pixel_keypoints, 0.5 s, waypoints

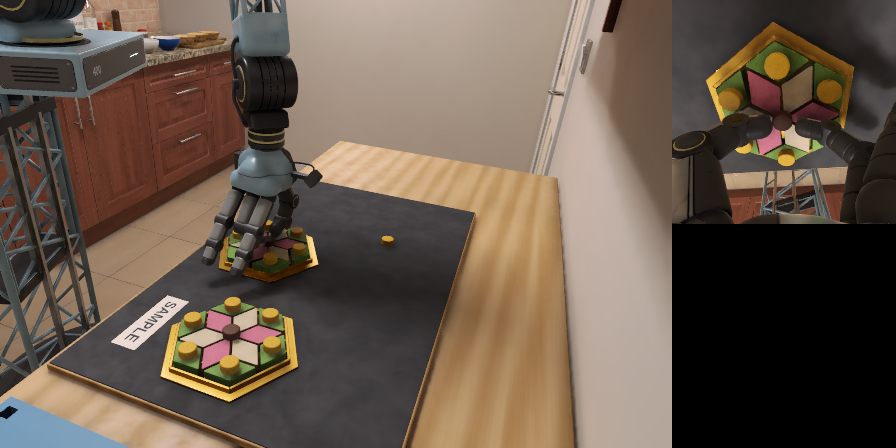R -124 26 882, -5 89 46, -48 38 -79, 24, tips 0 -25 158, 30 122 159, 0 22 160, -30 121 161. Camera 478, 5 -89 -46

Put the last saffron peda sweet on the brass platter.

R450410499457496502443511497t500500500i500503498m500500500r500504497
